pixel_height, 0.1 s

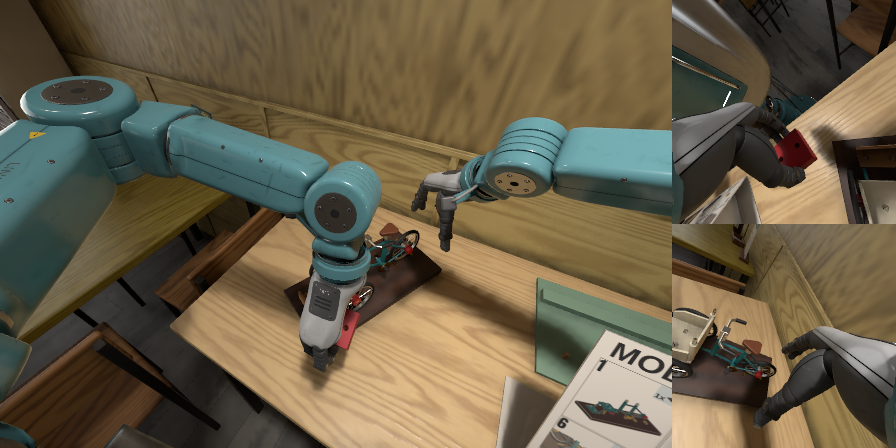R 179 365 376, 0 100 -1, -22 1 98, 95, tips 15 -8 124, 24 101 126, 6 102 126. L -1 400 194, 21 93 30, 36 -36 86, 49, tips 15 -14 124, 24 -79 125, 6 -79 125. Base. Head 18 44. Camera 584, 0 70 71, 100 0 0

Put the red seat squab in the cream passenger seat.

R430222219500500500501t500500501i500500500m500500500 L327300190504517500485t501483498i499509499m499509498 B500500500 E499500
